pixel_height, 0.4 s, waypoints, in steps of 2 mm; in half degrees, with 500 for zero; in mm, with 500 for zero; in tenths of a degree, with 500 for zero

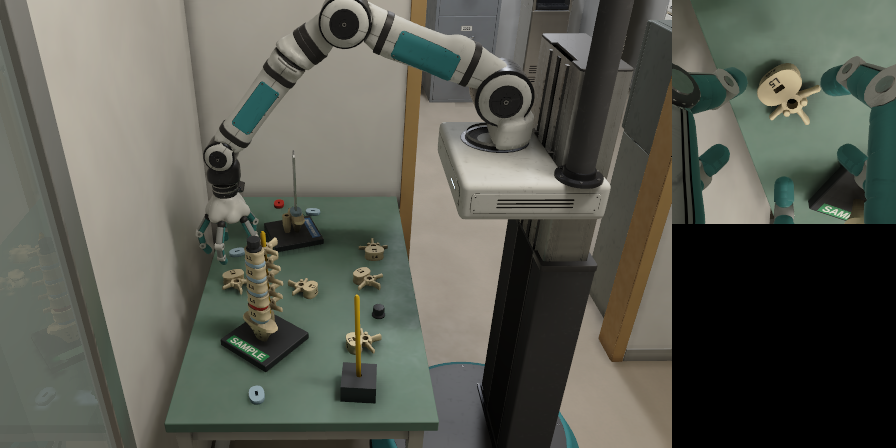R -260 827 1281, 0 100 0, 42 0 -91, 92, tips 0 -55 147, 52 -17 147, 32 44 147, -32 44 147, -52 -17 146. Base. Camera 1679, 0 51 86, 100 0 0

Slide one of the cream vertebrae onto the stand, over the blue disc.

R232264399501501499501t500500500i500500500m500500500r500500500l500500500 B500500500
